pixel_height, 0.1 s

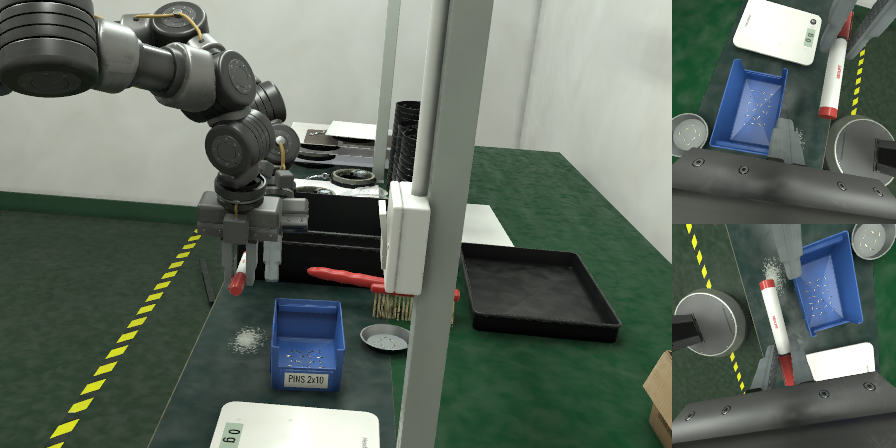R -107 447 1033, 0 98 17, 100 0 -5, 19. L -67 488 1138, 5 83 -55, -100 5 -2, 0. Camera 626, 2 33 94, 100 -7 0

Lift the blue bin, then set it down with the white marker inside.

R239274178500500500481 L273280127494499500538
